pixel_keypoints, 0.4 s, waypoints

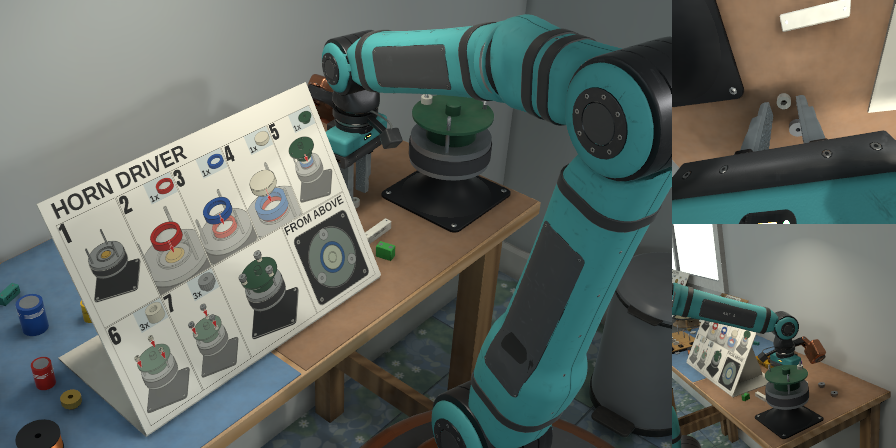R 30 -56 1443, 0 82 58, -62 45 -64, 30. Base. Camera 818, 0 -82 -58

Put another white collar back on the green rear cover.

R518365508 B500499500
